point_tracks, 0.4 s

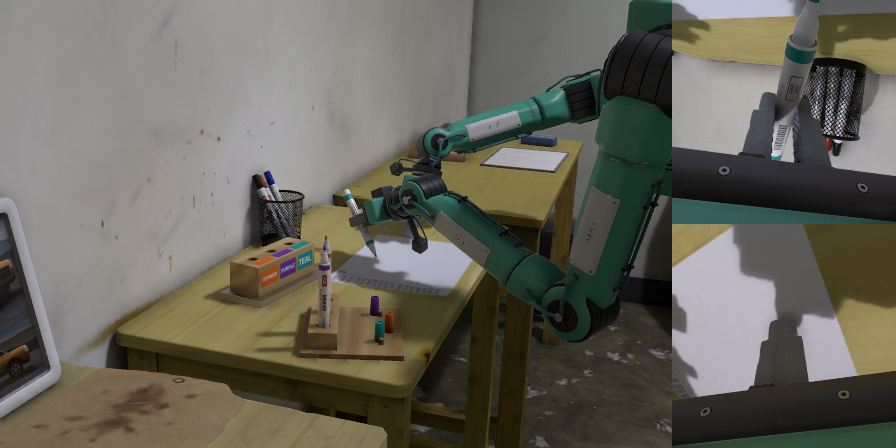R 166 21 1842, -27 96 -9, 52 22 82, 0. L 49 -7 1734, -57 23 79, -78 16 -61, 15. Camera 550, 2 -96 -28
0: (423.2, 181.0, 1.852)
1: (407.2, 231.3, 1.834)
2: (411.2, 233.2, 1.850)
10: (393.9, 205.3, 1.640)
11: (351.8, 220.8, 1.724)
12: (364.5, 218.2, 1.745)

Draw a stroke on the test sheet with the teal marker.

0: (423.0, 183.3, 1.855)
1: (407.0, 233.7, 1.836)
2: (411.1, 235.6, 1.853)
10: (393.9, 205.3, 1.640)
11: (354.6, 220.2, 1.728)
12: (361.8, 218.7, 1.740)
